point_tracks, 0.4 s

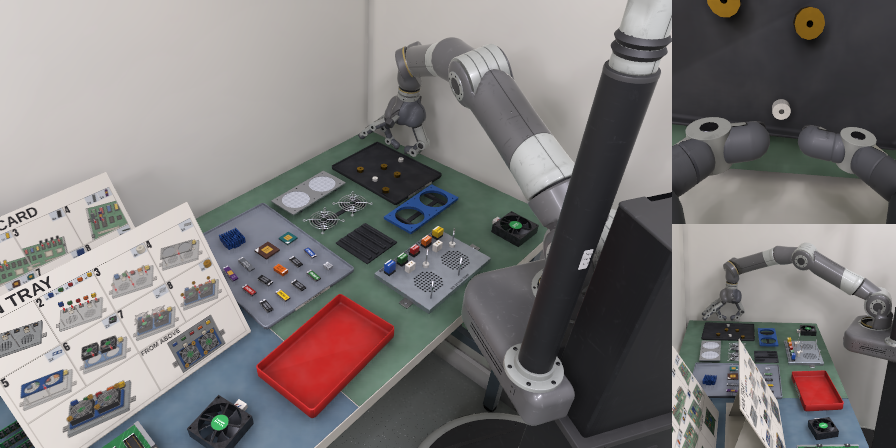R 194 -220 1603, -2 73 68, -78 -44 45, 18, tips 0 -22 158, 30 124 157, 0 20 160, -30 124 157. Base. Camera 885, -3 -78 -63
0: (405.2, 113.2, 1.522)
1: (406.1, 151.0, 1.595)
2: (395.4, 146.2, 1.612)
3: (0.000, -0.022, 0.158)
4: (0.030, 0.124, 0.157)
5: (0.000, 0.020, 0.160)
6: (-0.030, 0.124, 0.157)
base: (0.000, 0.000, 0.000)

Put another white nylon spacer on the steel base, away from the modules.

0: (405.0, 114.6, 1.524)
1: (405.8, 152.1, 1.598)
2: (395.1, 147.2, 1.615)
4: (0.030, 0.124, 0.158)
